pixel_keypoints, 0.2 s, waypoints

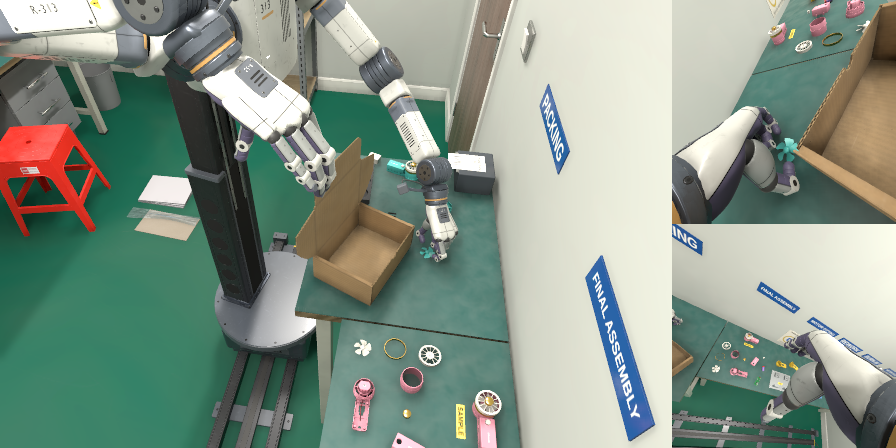R -66 -75 557, -1 68 73, 93 27 -24, 96, tips 15 -12 123, 21 106 124, 4 106 125, -13 107 122, -28 104 102. L 253 75 1236, -17 72 67, -40 -67 62, 30, tips 16 -16 107, 16 -78 108, 6 -44 74, -10 -40 66, -21 -39 59. Base. Camera 965, 1 -68 -73

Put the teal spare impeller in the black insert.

R437276500 L603497508583532510595555506t500500500m500500500r500500499l500500500 B500500500
